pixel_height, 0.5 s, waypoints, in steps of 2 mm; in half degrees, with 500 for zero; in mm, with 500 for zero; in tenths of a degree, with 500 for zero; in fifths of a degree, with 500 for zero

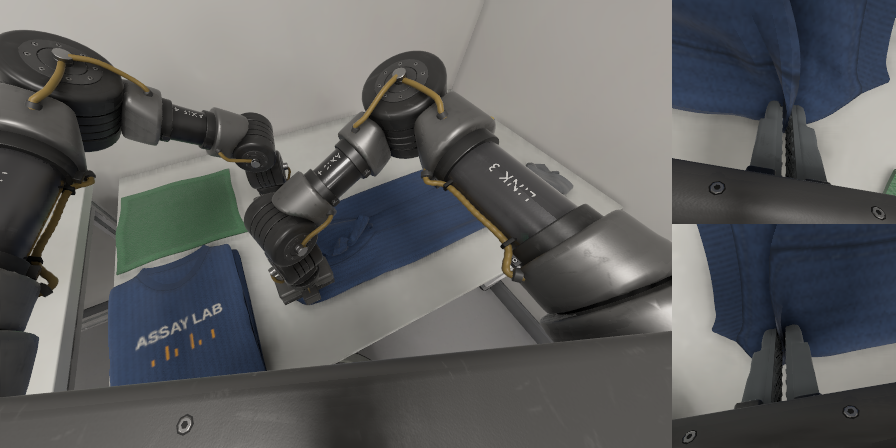R -58 572 196, 6 100 2, 90 -6 42, 6. L -138 572 402, 6 100 3, -90 6 -42, 5. Base. Head -5 55. Camera 1348, 0 82 57, 100 0 0

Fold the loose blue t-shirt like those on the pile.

R311291401502500501494 L285216401502500501502 B500500500 E501500
